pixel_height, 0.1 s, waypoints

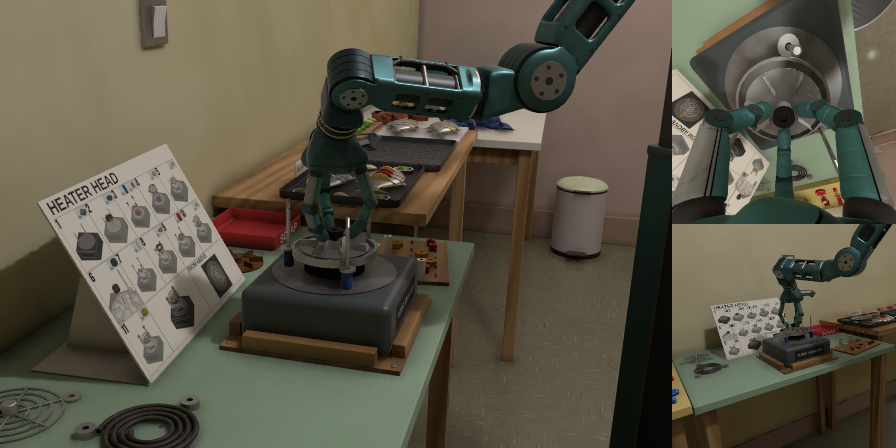R 1 357 1116, 1 100 0, 33 0 -94, 35, tips 0 -26 153, 22 13 152, -22 13 153. Base. Camera 517, 0 30 95, 100 -1 0

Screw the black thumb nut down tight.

R334227159500426500501t500499500i500499500m500500500 B500500500
